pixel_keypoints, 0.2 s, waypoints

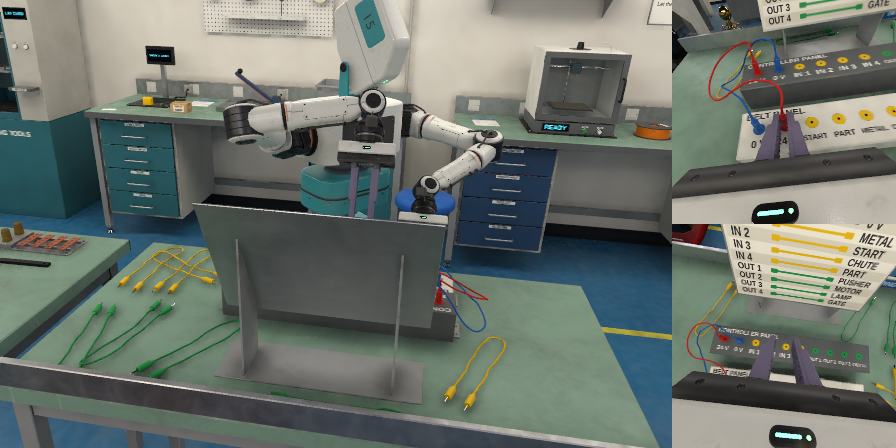R 56 -19 1224, -10 99 -12, -98 -8 15, 30. L 210 125 1392, -16 86 -49, -98 -10 15, 12. Base. Camera 725, 3 -92 -39

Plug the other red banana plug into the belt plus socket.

R529409500535487500513485500 L583521504576580504584582505 B500500500
